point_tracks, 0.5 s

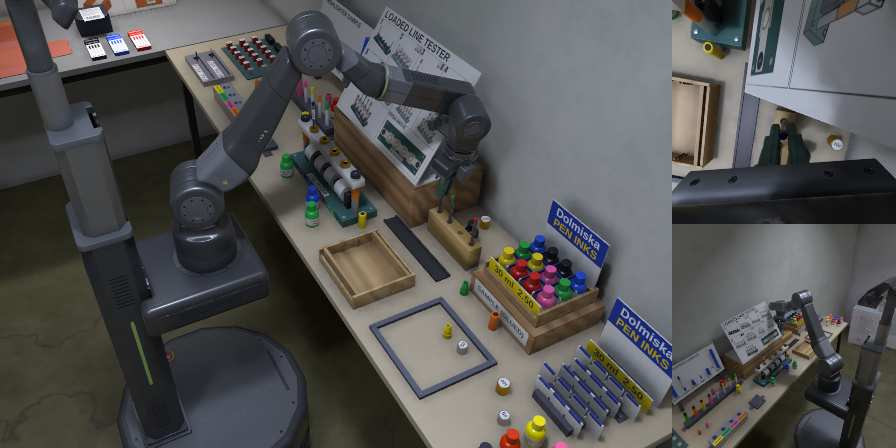R 255 -78 1555, -14 64 75, 75 -43 51, 9. Base. Camera 1088, -1 -76 -65
0: (455.9, 153.7, 1.465)
1: (438.0, 192.7, 1.548)
2: (446.0, 187.7, 1.562)
base: (0.000, 0.000, 0.000)

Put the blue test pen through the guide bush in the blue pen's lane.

0: (458.9, 134.1, 1.431)
1: (440.6, 174.6, 1.515)
2: (448.3, 169.9, 1.528)
